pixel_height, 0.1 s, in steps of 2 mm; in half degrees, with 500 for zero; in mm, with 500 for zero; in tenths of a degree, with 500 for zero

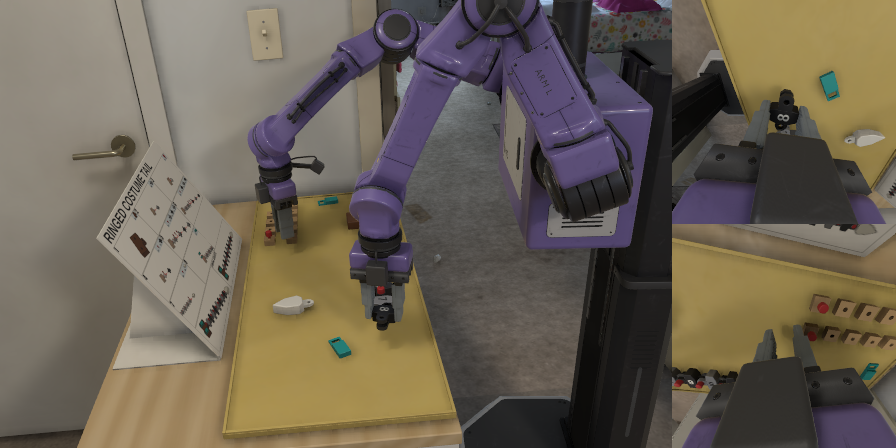R -163 648 1184, 1 100 0, -39 0 92, 27. L 31 640 860, 0 100 -1, -97 0 26, 39. Base. Camera 1500, -4 48 88, 100 8 0

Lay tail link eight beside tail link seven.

R268222423501508501500 L386311420501465501487 B500500500
